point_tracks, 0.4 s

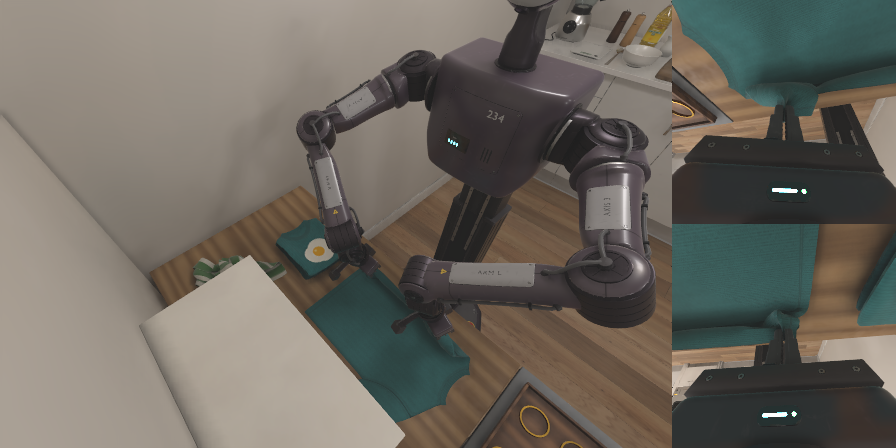R 110 137 1033, 37 36 86, -65 -56 52, 3. L 270 264 850, 38 51 77, -34 -70 63, 4. Base. Camera 1725, -3 -66 -75
0: (357.7, 255.3, 0.930)
1: (371.6, 267.9, 1.027)
2: (366.7, 263.4, 1.039)
10: (429.9, 308.6, 0.757)
11: (434.4, 318.4, 0.857)
12: (439.1, 326.4, 0.842)
base: (0.000, 0.000, 0.000)

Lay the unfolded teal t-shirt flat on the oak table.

0: (353.3, 260.2, 0.929)
1: (369.0, 270.1, 1.027)
2: (364.6, 266.1, 1.037)
10: (416.7, 319.9, 0.765)
11: (427.2, 327.9, 0.861)
12: (430.8, 335.2, 0.847)
